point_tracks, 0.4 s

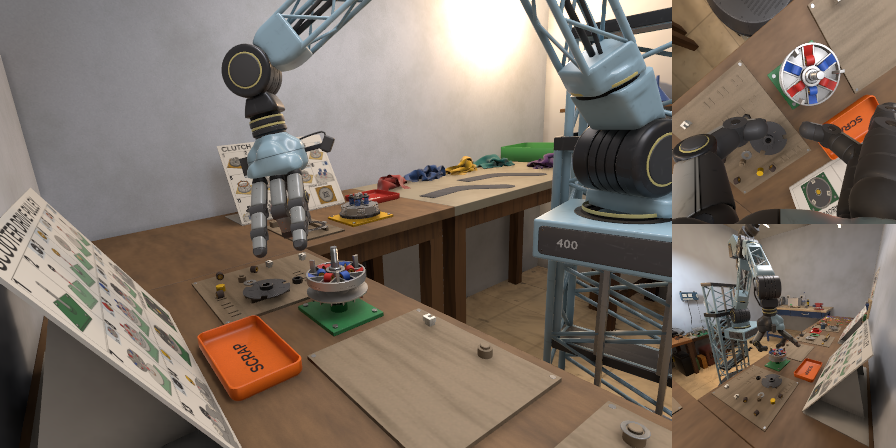R -65 16 708, 26 95 18, -12 21 -97, 38, tips 0 -32 158, 30 120 161, 0 29 160, -30 124 157. Base. Camera 321, -9 -96 -26
0: (279.1, 166.0, 0.687)
1: (301.5, 228.2, 0.736)
2: (294.6, 235.9, 0.680)
3: (0.000, -0.032, 0.158)
4: (0.030, 0.120, 0.161)
5: (0.000, 0.029, 0.160)
6: (-0.030, 0.124, 0.157)
base: (0.000, 0.000, 0.000)

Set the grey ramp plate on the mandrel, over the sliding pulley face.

0: (270.2, 177.1, 0.709)
1: (292.9, 238.5, 0.751)
2: (268.7, 246.6, 0.709)
4: (0.030, 0.125, 0.157)
